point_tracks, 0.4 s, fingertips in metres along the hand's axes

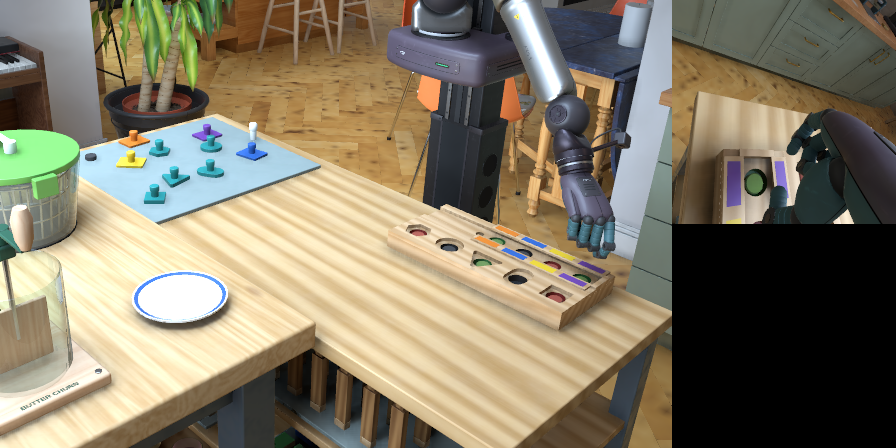R 436 48 1397, -4 89 46, 25 45 -86, 22, tips 16 21 107, 16 73 108, 6 43 74, -10 40 66, -21 39 60. Base. Camera 751, 4 -89 -46
0: (599.2, 188.0, 1.342)
1: (579.8, 245.0, 1.415)
2: (592.3, 256.6, 1.379)
3 thumb: (0.016, 0.021, 0.107)
4 index: (0.016, 0.073, 0.108)
5 middle: (0.006, 0.043, 0.074)
6 ring: (-0.010, 0.040, 0.066)
7 little: (-0.021, 0.039, 0.060)
base: (0.000, 0.000, 0.000)

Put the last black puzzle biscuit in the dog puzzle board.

0: (599.7, 188.4, 1.341)
1: (580.1, 245.3, 1.414)
2: (592.8, 257.1, 1.378)
3 thumb: (0.017, 0.021, 0.106)
base: (-0.001, -0.034, 0.000)
